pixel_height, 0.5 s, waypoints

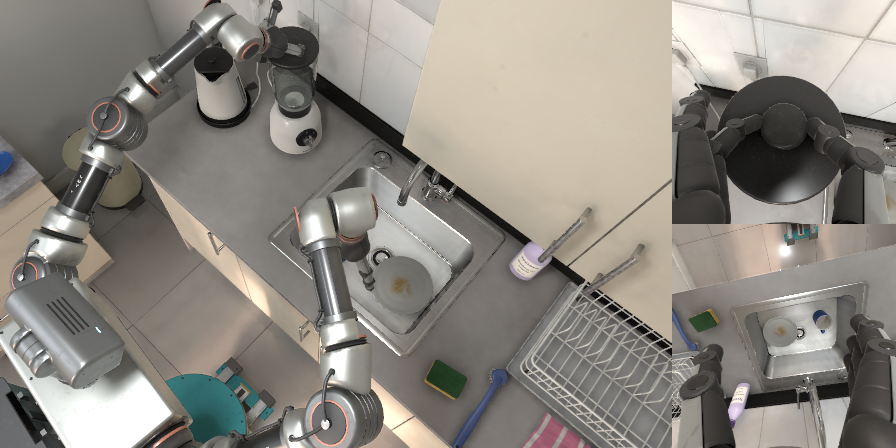R 63 1049 422, 0 100 0, -67 0 74, 126, tips 0 -75 145, 23 74 147, 0 74 147, -23 74 147. L -80 1031 1025, 42 65 63, 83 0 -56, 43, tips 0 32 144, 23 -80 145, 0 -29 146, -23 -79 144. Base. Camera 1441, 4 90 44, 100 -4 0

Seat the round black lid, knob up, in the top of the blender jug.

R345259393 L290044401501500499485t500473490i500500500m500539483r500502501 B500500500
